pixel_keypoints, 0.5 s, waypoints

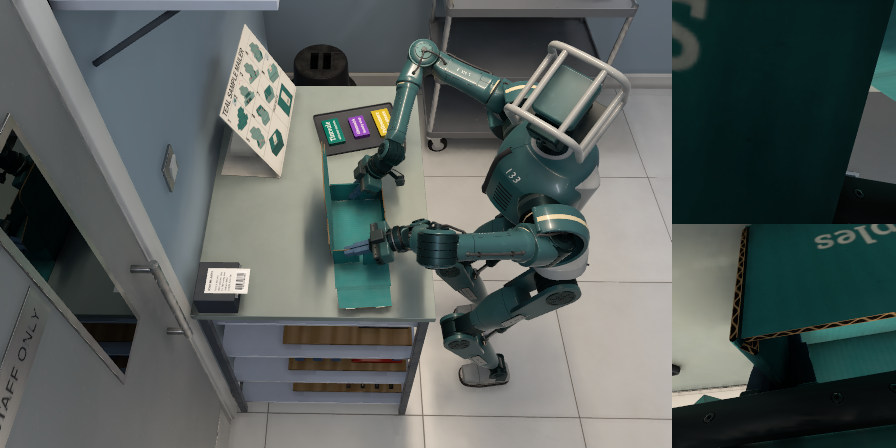R 51 -95 1784, -50 50 71, 6 84 -55, 11. L 37 76 1626, -92 25 29, 5 82 -57, 2. Base. Camera 1438, -1 -58 -82

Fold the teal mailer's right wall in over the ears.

R536429512515456511516464514 L553524503511543503512536500 B500500500
